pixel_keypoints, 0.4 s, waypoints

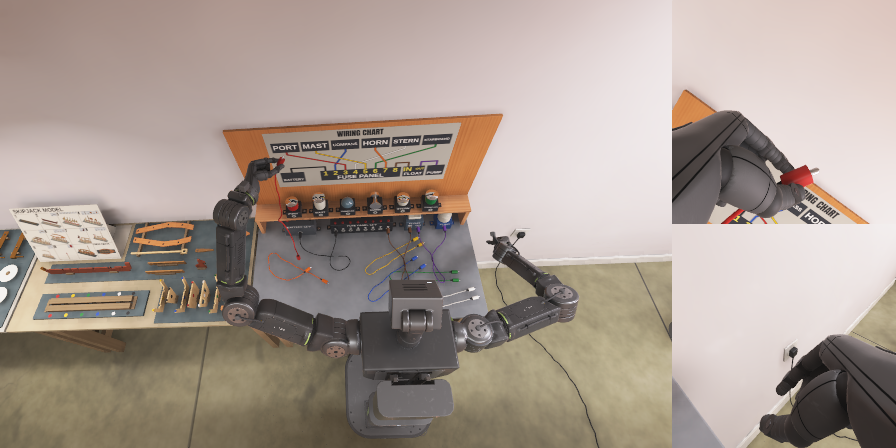R 694 74 1572, -28 0 96, 92 -30 26, 12, tips 13 22 105, 13 57 106, 5 36 62, -9 33 56, -18 33 50. L -161 -167 983, 85 -38 36, 51 72 -46, 3, tips 13 -28 105, 13 -50 106, 6 -38 53, -8 -36 47, -18 -35 43. Base. Camera 1538, -6 -50 -87

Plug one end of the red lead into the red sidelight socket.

R674525500650526499657521501t500500500i500500500m500500500r500500500l500500500 L401430500443412502441406498t502489496i502511497m500500501r500500500l500500500 B500500500
